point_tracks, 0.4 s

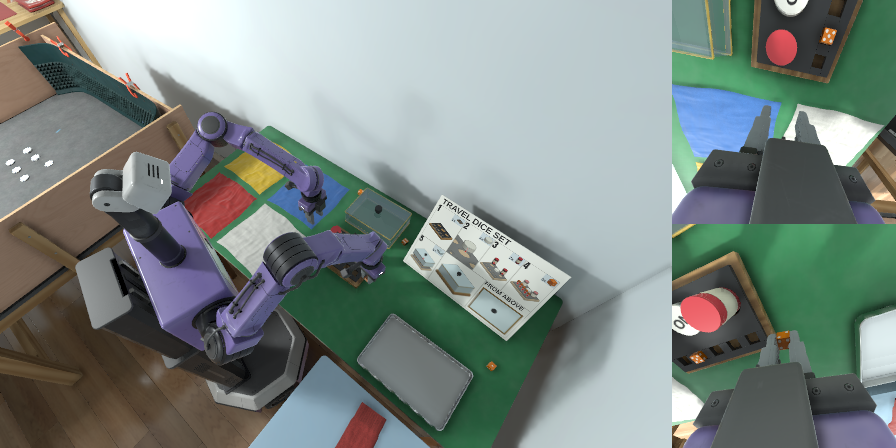R 111 180 1148, 5 54 84, 65 62 -43, 18. L -77 -28 1230, 4 55 84, -62 67 -41, 37. Base. Camera 1146, -4 -54 -84
0: (368.9, 260.2, 1.047)
1: (363.8, 272.0, 1.156)
2: (371.5, 279.7, 1.139)
10: (310.9, 195.1, 1.130)
11: (309.0, 220.4, 1.218)
12: (319.0, 210.2, 1.242)
base: (0.000, 0.000, 0.000)

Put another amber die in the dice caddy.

0: (346.4, 245.5, 1.081)
1: (343.6, 259.1, 1.188)
2: (350.6, 264.4, 1.176)
10: (307.1, 175.8, 1.166)
11: (305.4, 202.1, 1.254)
12: (315.4, 191.7, 1.279)
